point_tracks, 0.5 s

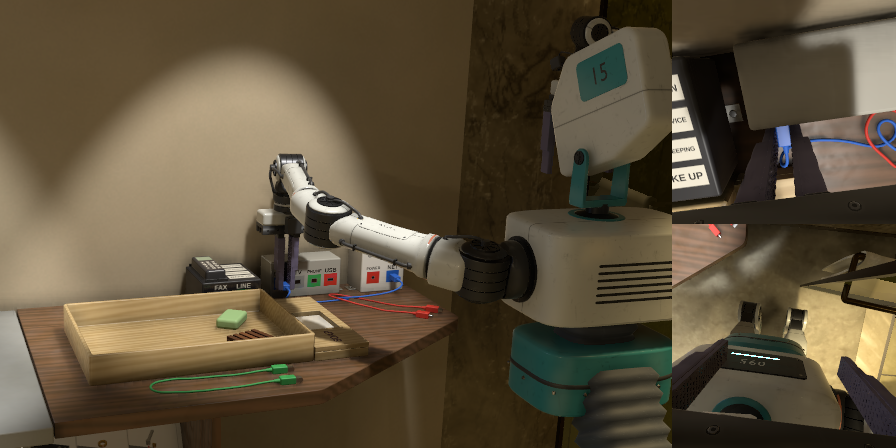R 473 -112 1889, -5 97 22, 94 -3 35, 128. L -112 131 2129, -5 97 22, 92 -4 39, 15. Base. Camera 642, 4 -97 -22
0: (582.8, 104.1, 1.863)
1: (543.9, 166.1, 1.864)
2: (608.2, 165.0, 1.915)
10: (286.3, 229.7, 2.103)
11: (291.4, 282.0, 2.136)
12: (276.6, 283.0, 2.122)
base: (0.000, 0.000, 0.000)

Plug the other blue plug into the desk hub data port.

0: (582.7, 104.2, 1.863)
1: (543.9, 166.1, 1.864)
2: (608.2, 165.0, 1.915)
10: (283.9, 228.1, 2.117)
11: (285.4, 279.9, 2.150)
12: (276.9, 280.5, 2.142)
